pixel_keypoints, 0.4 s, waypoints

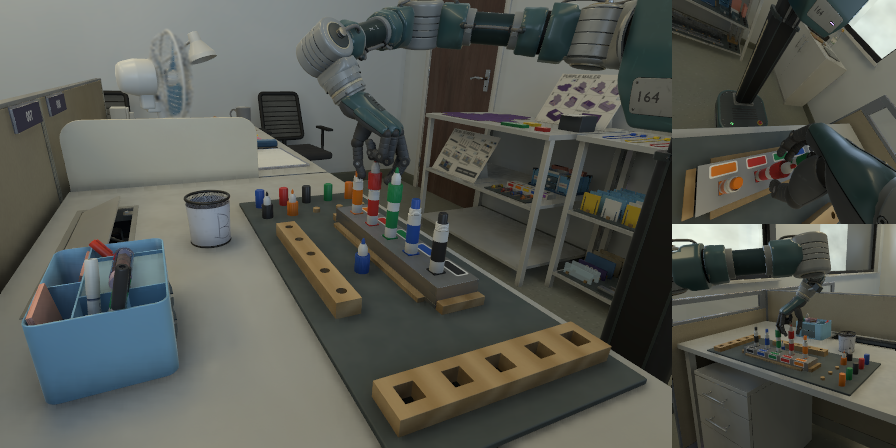R 70 -89 697, -8 92 38, 95 19 -27, 33, tips 15 22 124, 24 70 125, 6 71 125, -10 40 66, -21 39 59. Base. Camera 304, 3 -93 -36

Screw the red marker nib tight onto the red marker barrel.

R545317503526425465549422528t500500500i500500501m500500500r500500499l500500500 B500500500
